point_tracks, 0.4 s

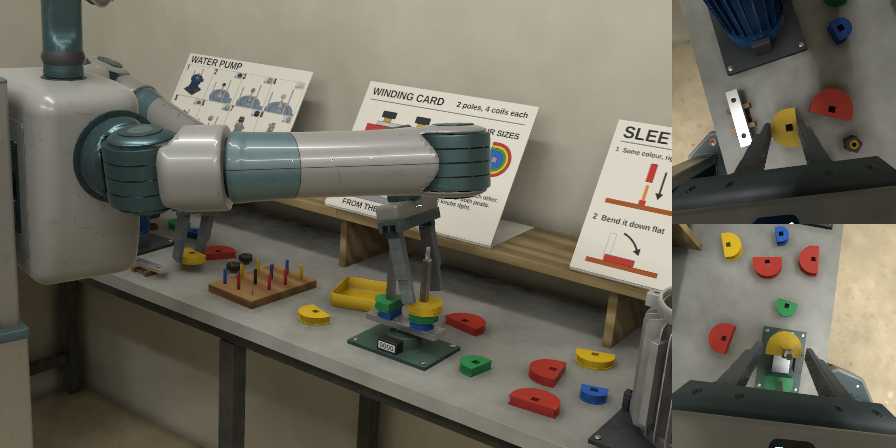R 153 118 1662, 18 98 11, -62 20 -76, 79. L -323 63 2051, -24 84 48, 74 -16 65, 46. Base. Camera 707, 5 -96 -29
0: (409.5, 223.5, 1.648)
1: (436.2, 282.5, 1.699)
2: (405.6, 296.7, 1.624)
10: (197.1, 205.2, 1.993)
11: (200.5, 249.0, 2.073)
12: (175.0, 254.5, 2.029)
base: (0.000, 0.000, 0.000)

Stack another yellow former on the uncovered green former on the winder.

0: (418.2, 183.2, 1.618)
1: (444.7, 244.6, 1.669)
2: (414.2, 257.3, 1.593)
10: (226.9, 188.1, 1.909)
11: (232.9, 235.2, 1.985)
12: (207.5, 237.9, 1.960)
